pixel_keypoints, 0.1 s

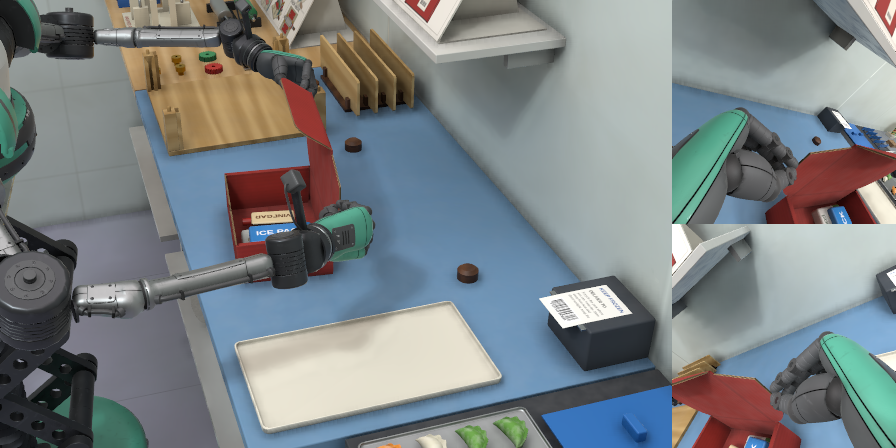R 4 -23 1524, -16 -24 96, 98 -10 14, 0, tips 15 40 125, 21 51 126, 4 51 125, -12 51 122, -28 90 109. L -71 -242 1872, 16 76 -63, -99 9 -14, 0, tips 15 -41 124, 21 -51 126, 4 -49 125, -13 -51 122, -28 -53 109. Base. Camera 975, -1 -85 -53

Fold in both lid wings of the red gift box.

R520499506497472505512470506t502518492i499490495m500495497r500501500l500500500 L459248497461310497471309497t501498499i500502499m500501500r500500500l500499500
